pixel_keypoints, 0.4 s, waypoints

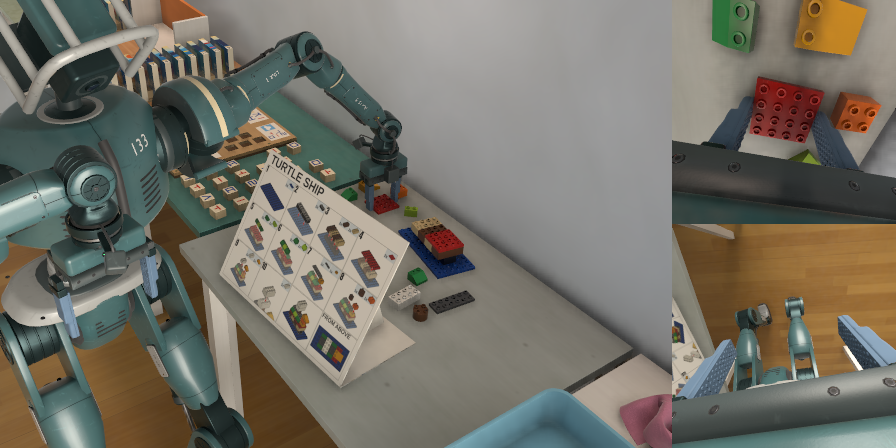R -306 113 1032, -1 82 57, -73 38 -57, 110. L 115 -57 1884, -1 83 57, 86 -29 43, 63. Base. Camera 1795, 1 -82 -57

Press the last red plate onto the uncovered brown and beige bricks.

L548392493557450492534461495
